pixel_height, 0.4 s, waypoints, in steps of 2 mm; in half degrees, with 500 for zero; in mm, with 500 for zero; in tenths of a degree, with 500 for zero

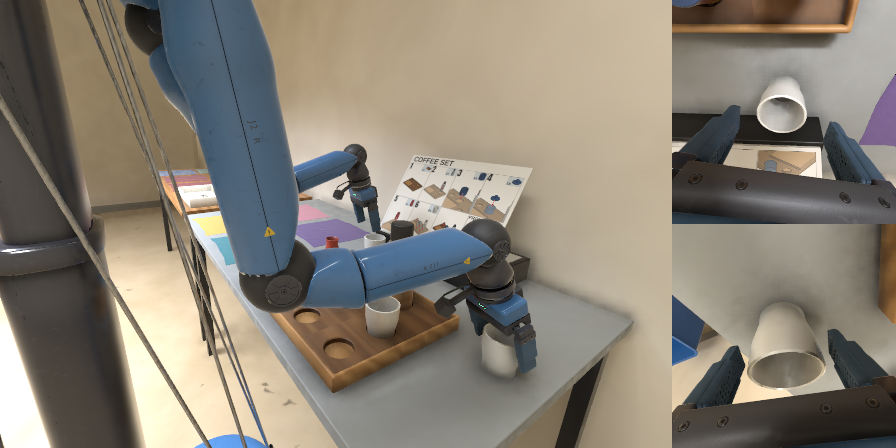R 313 378 492, 35 93 11, -31 0 95, 94. L 111 304 999, 24 97 10, -39 0 92, 94. Base. Camera 1233, 1 30 96, 100 -2 0

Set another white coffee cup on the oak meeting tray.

R502343428500500500486 L367222464 B500500500
